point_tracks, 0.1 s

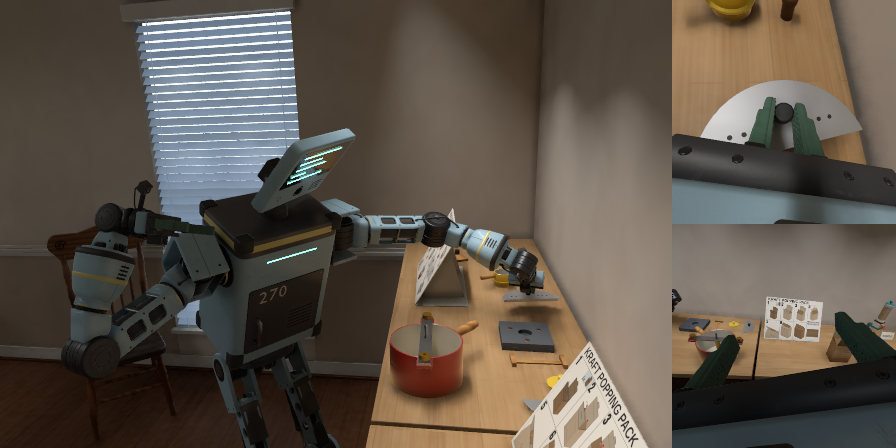R -310 10 1196, 97 9 -24, -24 -8 -97, 110. L 676 230 1885, 36 48 80, 90 6 -44, 21. Base. Camera 838, -5 -96 -27
0: (148.5, 222.9, 1.225)
1: (209.4, 229.7, 1.259)
2: (180.9, 225.5, 1.133)
10: (524.8, 274.8, 1.788)
11: (533.4, 289.1, 1.876)
12: (521.3, 287.8, 1.894)
base: (0.000, 0.000, 0.000)

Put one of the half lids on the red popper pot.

0: (148.2, 222.9, 1.225)
1: (209.1, 229.6, 1.259)
2: (180.6, 225.4, 1.133)
10: (525.1, 261.8, 1.776)
11: (530.6, 276.6, 1.868)
12: (524.5, 276.0, 1.876)
